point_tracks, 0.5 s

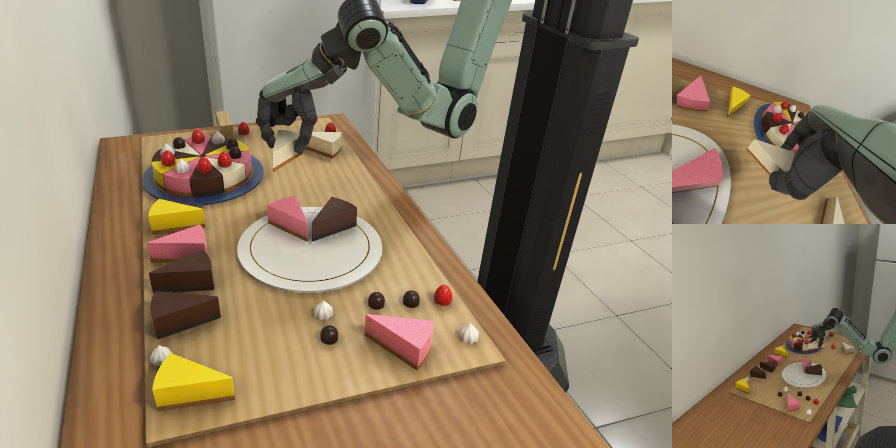R -94 -153 1055, -6 83 56, -94 -23 23, 19, tips 20 29 148, 20 82 150, 8 53 80, -13 50 72. Base. Camera 579, 1 -84 -55
0: (285.6, 78.7, 0.988)
1: (294.3, 143.0, 1.050)
2: (275.0, 138.9, 1.060)
3: (0.020, 0.029, 0.148)
4: (0.020, 0.082, 0.150)
5: (0.008, 0.053, 0.080)
6: (-0.013, 0.050, 0.072)
base: (0.000, 0.000, 0.000)

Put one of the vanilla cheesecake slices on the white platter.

0: (310.8, 122.6, 0.979)
1: (317.8, 183.7, 1.044)
2: (304.8, 183.2, 1.044)
3: (0.020, 0.033, 0.148)
4: (0.021, 0.079, 0.149)
5: (0.008, 0.053, 0.081)
